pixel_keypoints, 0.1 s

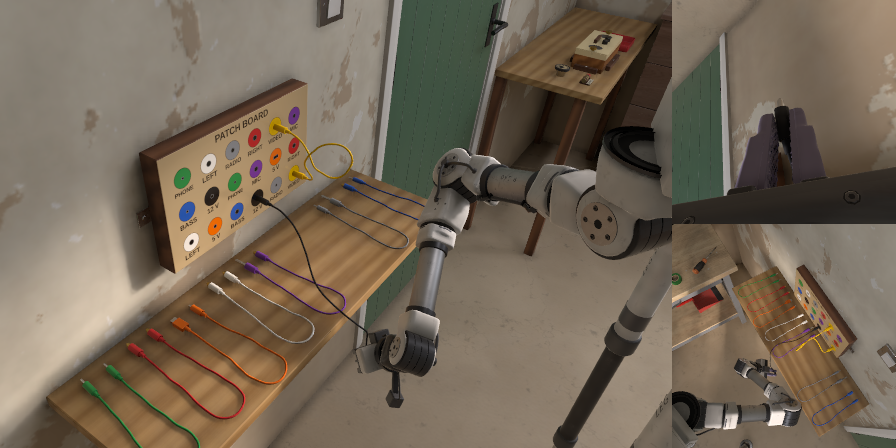R 66 273 1169, -30 21 93, -92 21 -34, 11. Base. Camera 1608, 5 -79 -61

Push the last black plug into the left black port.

R553689496535688494526692497 B500500500
